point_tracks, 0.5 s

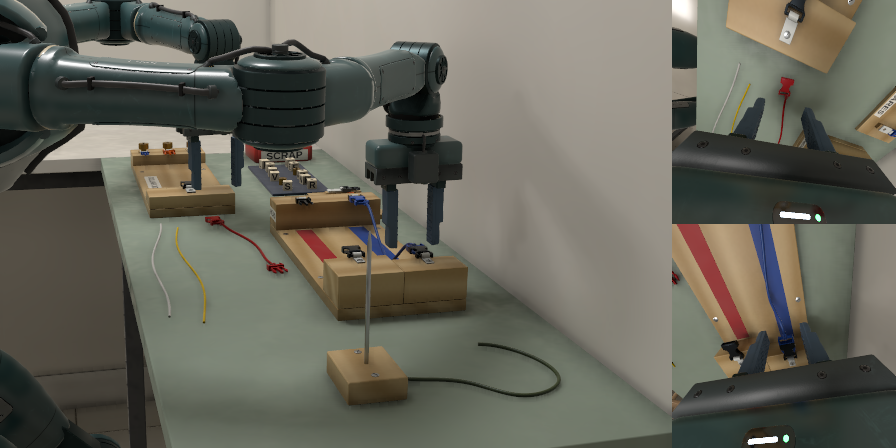R 95 14 1253, 0 96 27, 96 -8 26, 44. L -182 -68 1525, -2 96 26, 91 -10 41, 52. Base. Camera 1222, 2 -96 -27
0: (413.0, 140.0, 1.220)
1: (386.9, 236.6, 1.245)
2: (435.2, 232.6, 1.261)
10: (214.3, 99.9, 1.494)
11: (238.0, 176.7, 1.540)
12: (192.6, 180.4, 1.511)
base: (0.000, 0.000, 0.000)

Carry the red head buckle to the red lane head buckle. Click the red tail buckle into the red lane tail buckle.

0: (412.9, 140.5, 1.218)
1: (386.8, 237.2, 1.243)
2: (435.1, 233.2, 1.260)
